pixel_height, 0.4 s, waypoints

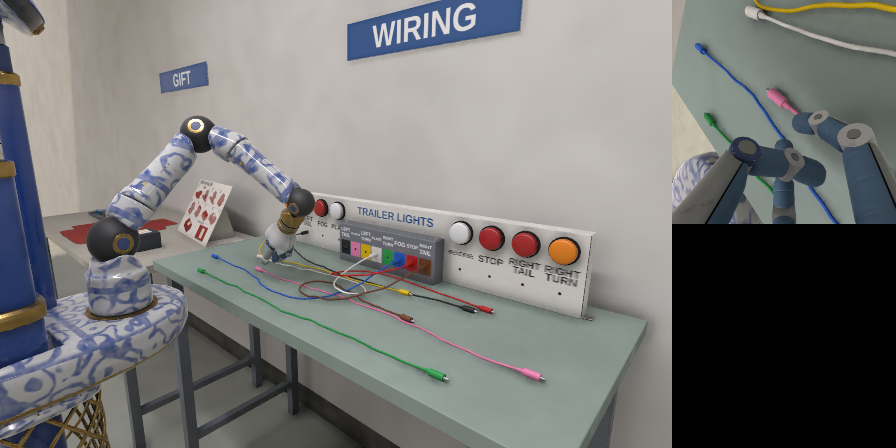R -204 366 1172, -44 74 51, 49 67 -55, 24, tips 0 26 111, 15 8 147, -15 9 146. Base. Camera 426, 0 22 98, 100 1 0

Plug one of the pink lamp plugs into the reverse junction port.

R260268014500490500499t500500500i500500500m500500500 B500500500
